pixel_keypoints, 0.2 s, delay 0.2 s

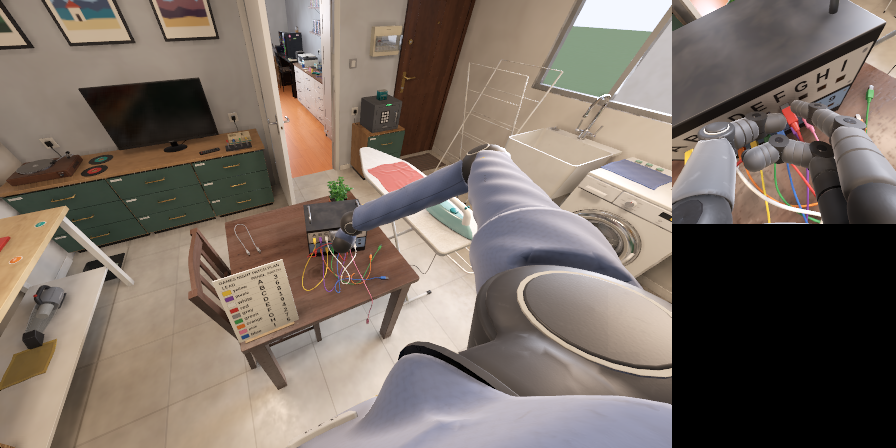R 32 67 1147, 4 -2 100, 93 36 -3, 0, tips 0 -9 164, 15 18 179, -15 -25 119. Base. Camera 1738, 0 -72 -69

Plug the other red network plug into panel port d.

R506521502504517501507519502t500509495i500481493m500500500 B500500500
